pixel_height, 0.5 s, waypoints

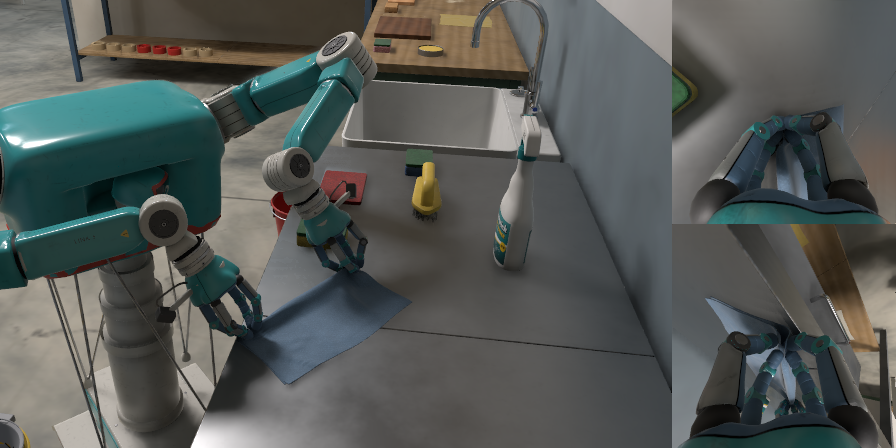R -125 635 771, 55 83 -12, 1 13 99, 15, tips 0 -17 122, 12 0 121, 0 11 123, -11 0 123. L 46 635 947, 55 82 -12, 83 -55 7, 6, tips 0 8 121, 3 0 124, 0 -11 120, -11 0 120. Camera 653, 1 50 87, 100 -2 0

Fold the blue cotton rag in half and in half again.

R246322024500500500537t500485501i526500502m500521500r477500500 L352261024500500500552t500523502i530500499m500470503r478500503
